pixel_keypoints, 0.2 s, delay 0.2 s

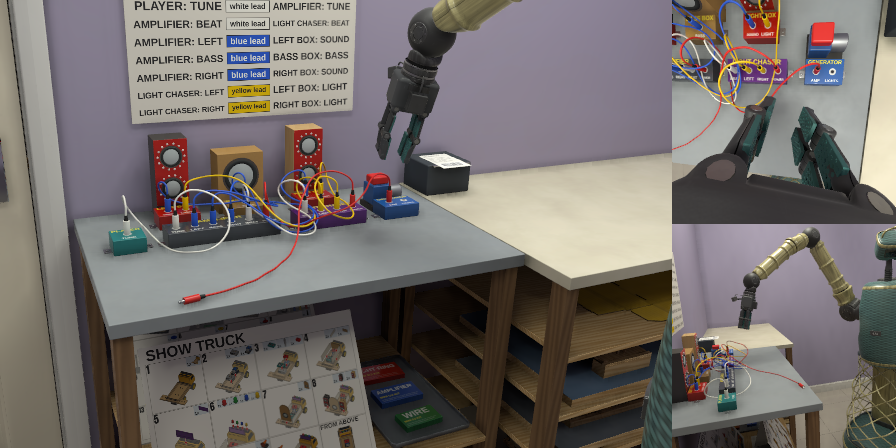R 112 -148 1372, -25 83 49, 96 14 25, 34. Base. Camera 503, 3 -94 -34

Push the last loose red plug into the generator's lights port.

R545300468511386455537400448 B500500500
